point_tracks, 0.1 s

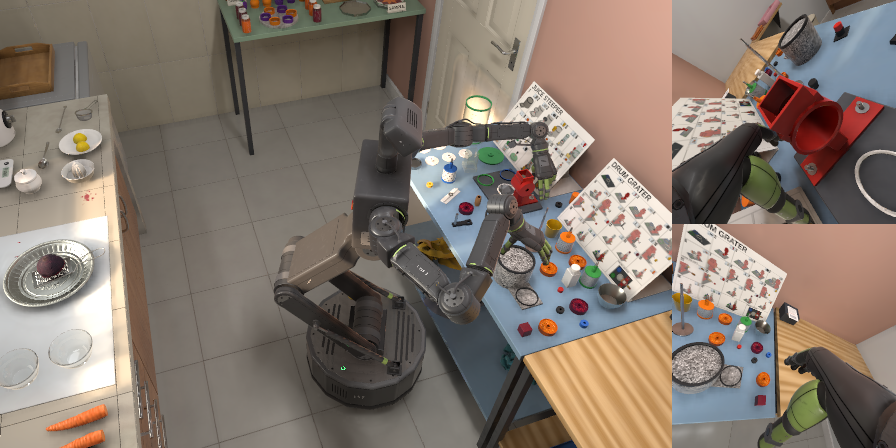R 554 87 1678, -1 69 72, 99 10 -9, 96, tips 15 -12 123, 21 106 124, 4 106 125, -13 107 122, -28 104 102. L 788 -143 2209, 17 68 72, -9 -71 70, 96, tips 15 12 123, 23 -106 124, 6 -106 125, -10 -40 66, -21 -39 60. Base. Camera 1569, 0 -69 -72
0: (533.0, 224.5, 1.591)
1: (502.5, 250.5, 1.683)
2: (542.6, 254.6, 1.673)
3: (0.015, -0.012, 0.123)
4: (0.021, 0.106, 0.124)
5: (0.004, 0.106, 0.125)
6: (-0.013, 0.107, 0.122)
7: (-0.028, 0.104, 0.102)
10: (540.3, 163.1, 2.124)
11: (532.7, 176.6, 2.250)
12: (542.6, 196.5, 2.169)
13: (0.015, 0.012, 0.123)
14: (0.023, -0.106, 0.124)
15: (0.006, -0.106, 0.125)
16: (-0.010, -0.040, 0.066)
17: (-0.021, -0.039, 0.060)
base: (0.000, 0.000, 0.000)

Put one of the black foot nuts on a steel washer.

0: (533.0, 224.5, 1.591)
1: (502.6, 250.5, 1.683)
2: (542.6, 254.6, 1.673)
10: (541.5, 159.8, 2.113)
11: (533.9, 174.0, 2.237)
12: (543.5, 193.0, 2.160)
13: (0.015, 0.000, 0.124)
14: (0.023, -0.099, 0.125)
15: (0.006, -0.098, 0.125)
17: (-0.021, -0.040, 0.059)
